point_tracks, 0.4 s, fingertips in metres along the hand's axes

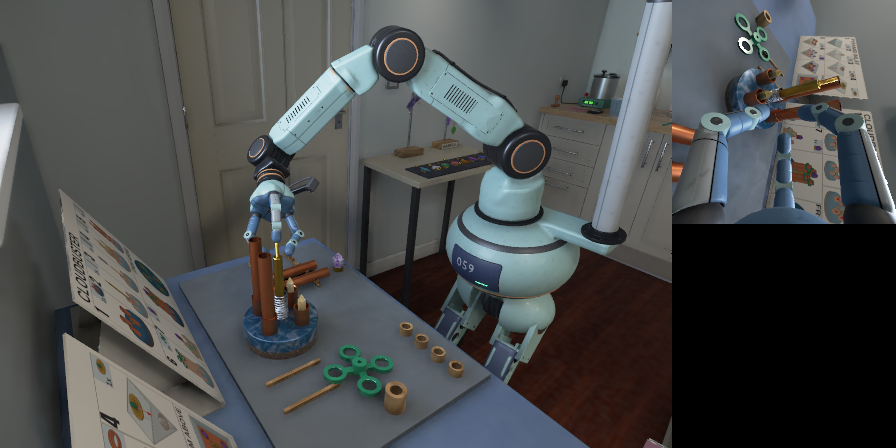R -112 39 765, 16 76 -63, -77 -31 -56, 38, tips 0 -27 147, 23 14 146, -23 14 146. Base. Camera 509, 1 -90 -43
0: (271.4, 197.5, 0.841)
1: (287.9, 248.0, 0.781)
2: (261.7, 239.3, 0.749)
3 thumb: (0.000, -0.027, 0.147)
4 index: (0.023, 0.014, 0.146)
5 middle: (-0.023, 0.014, 0.146)
base: (0.000, 0.000, 0.000)

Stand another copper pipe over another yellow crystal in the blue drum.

0: (280.1, 191.9, 0.850)
1: (295.9, 249.3, 0.845)
2: (287.6, 244.3, 0.790)
3 thumb: (0.000, -0.028, 0.147)
4 index: (0.022, 0.014, 0.146)
